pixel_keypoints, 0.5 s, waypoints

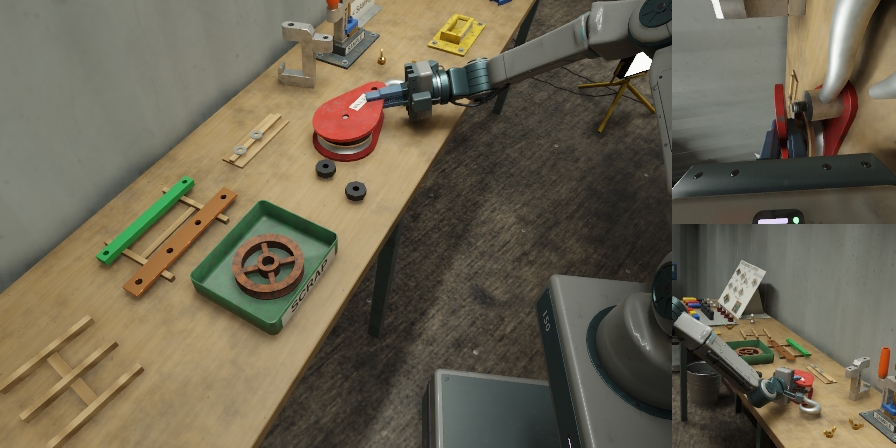R 74 -255 952, -98 17 5, 14 61 78, 8. Camera 639, 1 -64 -77

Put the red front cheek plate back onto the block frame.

R592308507535314509535326502
